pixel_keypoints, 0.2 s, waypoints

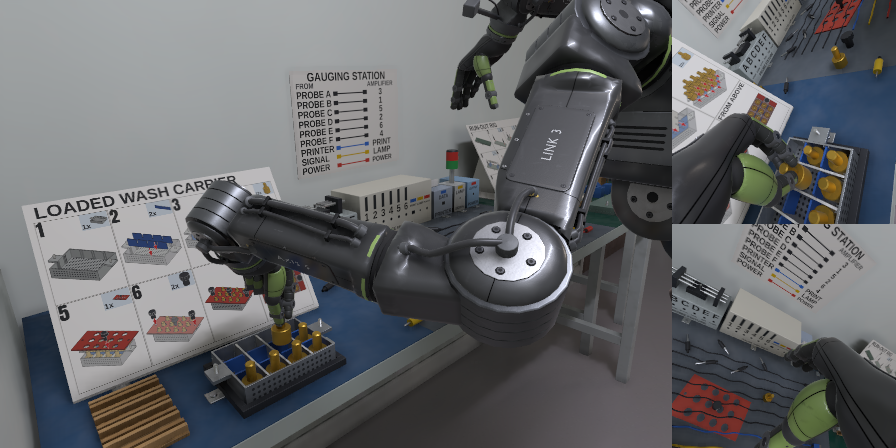R 295 -257 907, 6 96 28, -39 -24 89, 96, tips 15 -12 123, 21 106 124, 4 106 125, -13 107 122, -28 104 102. L -83 135 636, 7 93 36, -11 36 -93, 4, tips 16 -38 123, 24 -55 125, 6 -60 125, -10 -43 56, -22 -42 51. Base. Camera 394, -6 -96 -29

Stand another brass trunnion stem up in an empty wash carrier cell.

R637230500655319500618320500 L436548512444660515447648508t500486495i499505498m499510495r500500500l500500500 B500500500
